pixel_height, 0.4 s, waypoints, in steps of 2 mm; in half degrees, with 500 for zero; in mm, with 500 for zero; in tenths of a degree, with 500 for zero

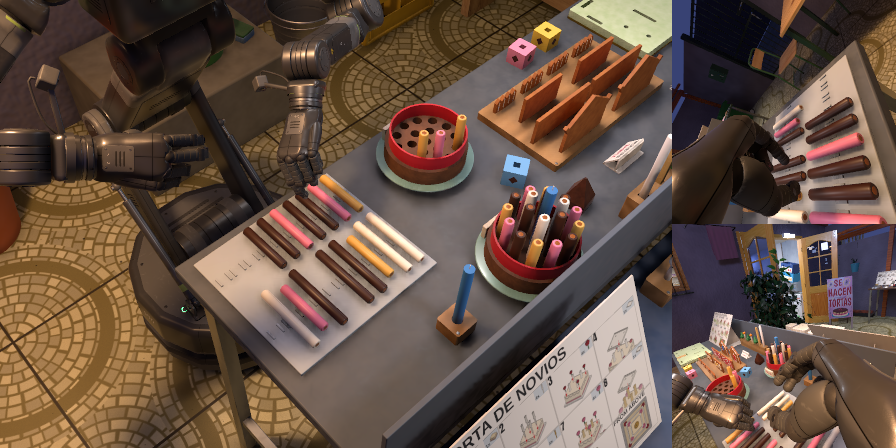R -216 776 748, 47 61 64, 88 -28 -37, 24, tips 15 27 124, 23 66 126, 7 66 125, -10 40 66, -21 39 60. L -53 1030 892, 30 90 -30, 42 16 89, 11, tips 15 -29 124, 15 -66 125, 6 -43 74, -10 -41 66, -22 -39 59. Base. Camera 1932, 0 79 62, 100 0 0

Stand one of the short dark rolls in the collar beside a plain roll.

R185144578500500500500t500500500i500500500m500499500l500500500 L261212432493524457501t500500500i500500500m500500500l501500499 B500500500
